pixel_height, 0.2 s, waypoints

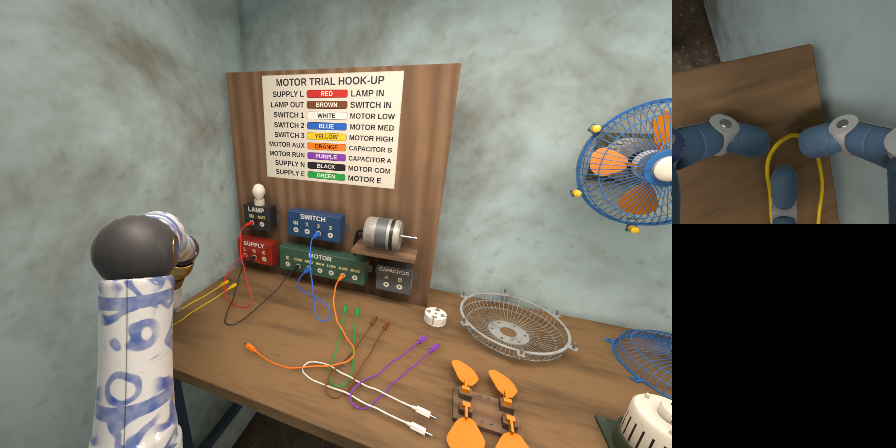R -470 520 648, -45 89 1, -43 -23 87, 22, tips 0 -19 133, 17 10 132, -17 10 133. Base. Camera 547, 1 33 94, 100 -2 0

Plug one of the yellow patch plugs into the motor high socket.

R151330012500501500493t500504498i496498498m504498498 B500501500
